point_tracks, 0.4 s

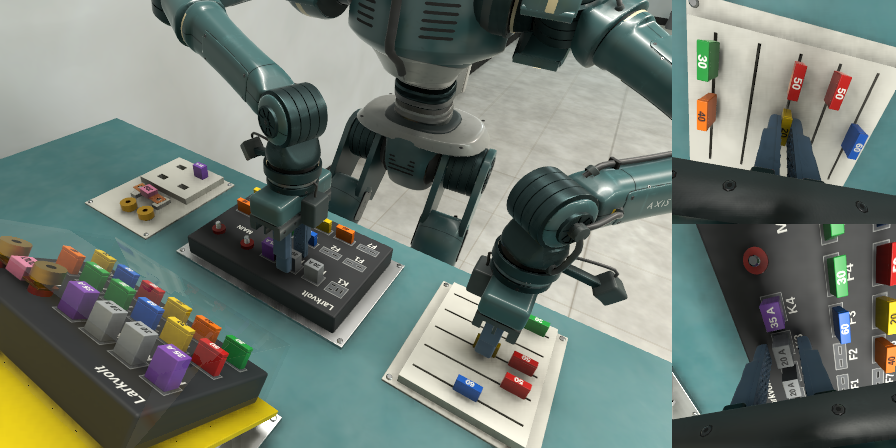R -61 44 594, -7 79 61, 54 -49 69, 28. L 190 148 529, -7 79 62, -54 49 -68, 8. Base. Camera 1265, 7 -79 -61
0: (291.8, 181.7, 0.520)
1: (280.7, 263.6, 0.577)
2: (301.7, 245.0, 0.611)
10: (518.6, 272.4, 0.456)
11: (483.3, 348.4, 0.520)
12: (489.9, 333.3, 0.539)
base: (0.000, 0.000, 0.000)

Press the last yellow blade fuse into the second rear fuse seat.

0: (282.4, 156.6, 0.519)
1: (272.3, 241.1, 0.576)
2: (293.8, 223.7, 0.609)
10: (526.8, 242.5, 0.434)
11: (489.9, 323.5, 0.501)
12: (494.7, 312.8, 0.514)
